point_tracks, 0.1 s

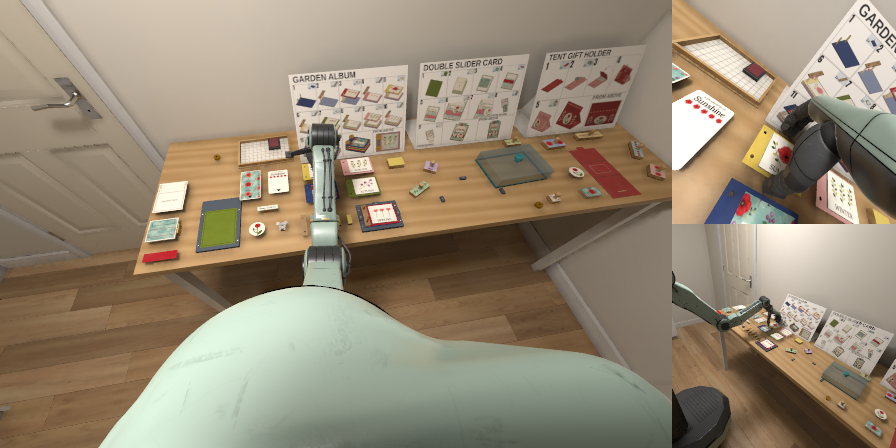R -77 -213 939, -1 52 86, -17 -84 51, 89, tips 19 2 149, 30 110 150, 8 110 150, -13 48 80. Base. Head -19 58. Camera 720, 0 -54 -84
0: (311.8, 139.2, 0.836)
1: (316.0, 176.3, 0.911)
2: (312.3, 154.8, 0.967)
3: (0.019, 0.002, 0.149)
4: (0.030, 0.110, 0.150)
5: (0.008, 0.110, 0.150)
6: (-0.013, 0.048, 0.080)
base: (0.000, 0.000, 0.000)
head: (-0.335, 1.005)

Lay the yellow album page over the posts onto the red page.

0: (312.2, 142.6, 0.847)
1: (316.3, 179.0, 0.922)
2: (312.6, 157.4, 0.978)
